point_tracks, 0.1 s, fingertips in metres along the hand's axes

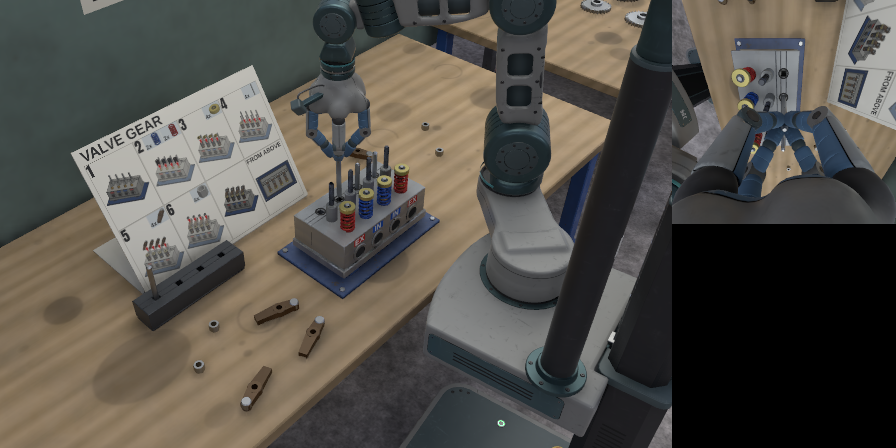R 4 -140 1321, 1 75 67, -3 -66 75, 6, tips 0 -11 158, 13 0 158, 0 13 158, -13 0 157. Base. Camera 996, -1 -75 -67
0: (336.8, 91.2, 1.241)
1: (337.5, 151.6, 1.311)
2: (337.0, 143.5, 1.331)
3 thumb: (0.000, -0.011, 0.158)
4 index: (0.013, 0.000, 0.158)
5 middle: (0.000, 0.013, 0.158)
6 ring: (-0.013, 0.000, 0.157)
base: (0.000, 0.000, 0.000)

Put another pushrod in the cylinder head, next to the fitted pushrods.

0: (336.9, 96.2, 1.248)
1: (337.4, 155.1, 1.320)
2: (337.1, 148.8, 1.335)
3 thumb: (0.000, -0.007, 0.156)
4 index: (0.007, 0.000, 0.155)
5 middle: (0.000, 0.007, 0.155)
6 ring: (-0.009, 0.000, 0.155)
